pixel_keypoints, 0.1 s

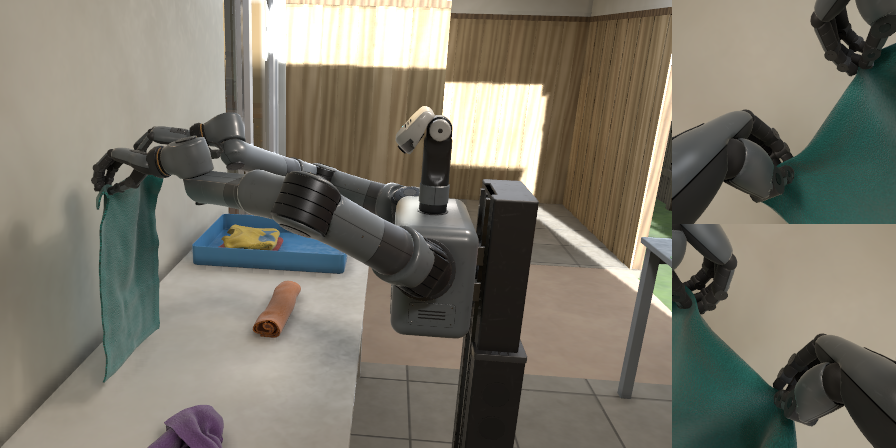R -463 -143 1417, -66 70 29, -75 -55 -37, 0, tips 17 44 121, 25 60 125, 6 58 125, -13 51 121. L -482 -76 1254, -65 70 29, 69 71 -14, 1, tips 18 -44 121, 25 -61 124, 6 -62 125, -13 -55 121. Base. Camera 1605, 3 -95 -30

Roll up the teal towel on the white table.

R336349499310406498303399498t504526486i498478490m500490496r500500500 L304376497274441497270434496t503476487i498519492m500511495r500500500 B500500500
